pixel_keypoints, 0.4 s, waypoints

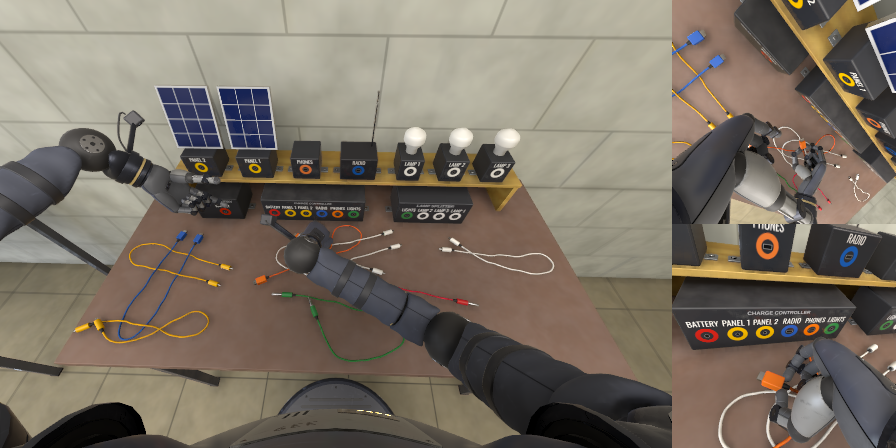R -90 52 729, -36 36 86, 55 -66 51, 5, tips 19 33 106, 19 60 108, 6 45 62, -10 43 56, -22 42 51. L -265 -68 585, 97 18 19, 24 -37 -90, 71, tips 15 12 123, 15 -104 124, 6 -44 74, -10 -40 66, -21 -39 60. Base. Head 0 53. Camera 655, 0 -61 -80

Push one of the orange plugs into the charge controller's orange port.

R492507503482524521486519511t500502498i501495497m500499500r500500500l500500500 L326437501379437495386468505t500500500i500498500m500500500r500500500l500500500 B500500500
